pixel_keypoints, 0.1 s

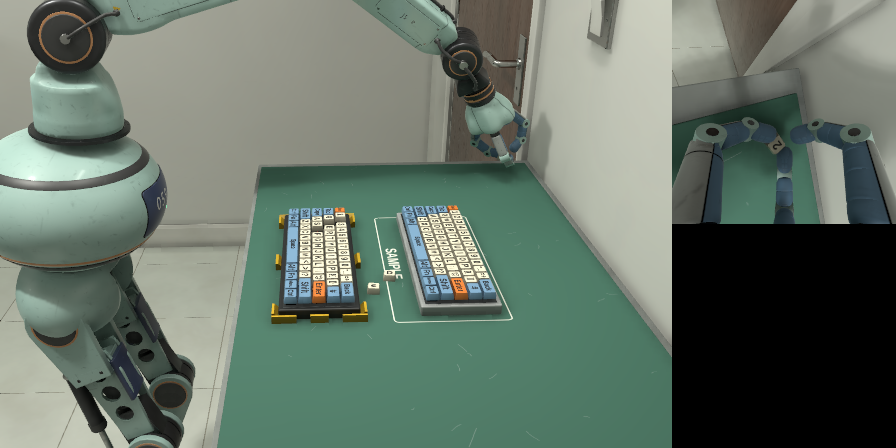R 343 -134 1432, 48 68 56, 73 4 -68, 19, tips 0 -18 132, 14 8 132, -15 10 132. Base. Camera 540, 0 -90 -43

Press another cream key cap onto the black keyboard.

R644328479655398483670396489t500501500i500500500m501499500 B500500500
